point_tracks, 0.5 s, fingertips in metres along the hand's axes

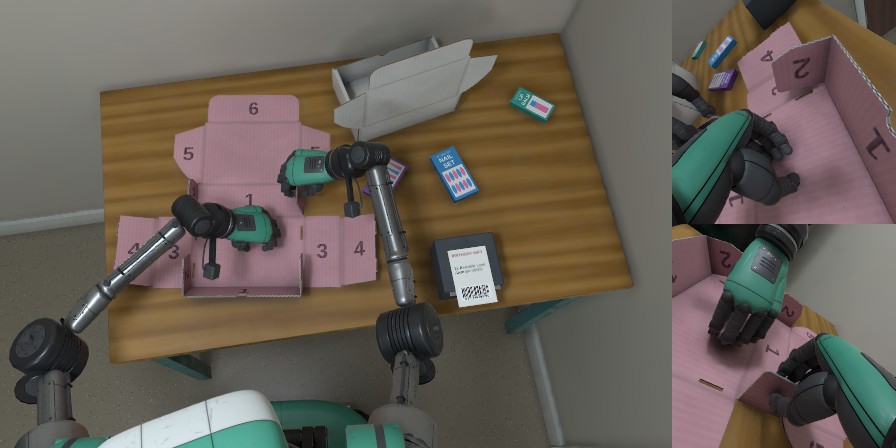R -80 -67 1343, -20 31 93, -98 -15 -16, 12, tips 15 31 124, 21 59 125, 4 57 126, -12 58 122, -28 62 110. L -166 46 1346, -8 33 94, -98 15 -14, 23, tips 15 -28 124, 21 -65 125, 4 -65 125, -12 -66 122, -28 -69 109. Base. Camera 2111, 0 -31 -95
0: (305.4, 168.4, 1.231)
1: (304.0, 191.8, 1.345)
2: (289.0, 189.4, 1.340)
3 thumb: (0.015, 0.031, 0.124)
4 index: (0.021, 0.059, 0.125)
5 middle: (0.004, 0.057, 0.126)
6 ring: (-0.012, 0.058, 0.122)
7 little: (-0.028, 0.062, 0.110)
10: (252.7, 226.7, 1.233)
11: (244.8, 246.8, 1.343)
12: (265.2, 243.6, 1.349)
13 thumb: (0.015, -0.028, 0.124)
14 index: (0.021, -0.065, 0.125)
15 middle: (0.004, -0.065, 0.125)
16 ring: (-0.012, -0.066, 0.122)
17 little: (-0.028, -0.069, 0.109)
base: (0.000, 0.000, 0.000)

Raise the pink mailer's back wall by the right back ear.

0: (311.7, 168.2, 1.236)
1: (306.9, 191.4, 1.349)
2: (297.4, 190.5, 1.345)
3 thumb: (0.015, 0.036, 0.124)
4 index: (0.021, 0.050, 0.126)
5 middle: (0.004, 0.051, 0.126)
6 ring: (-0.012, 0.051, 0.122)
7 little: (-0.027, 0.053, 0.110)
10: (252.3, 227.7, 1.240)
11: (243.7, 247.9, 1.349)
12: (264.4, 244.6, 1.356)
14 index: (0.021, -0.067, 0.126)
15 middle: (0.004, -0.066, 0.125)
16 ring: (-0.012, -0.067, 0.122)
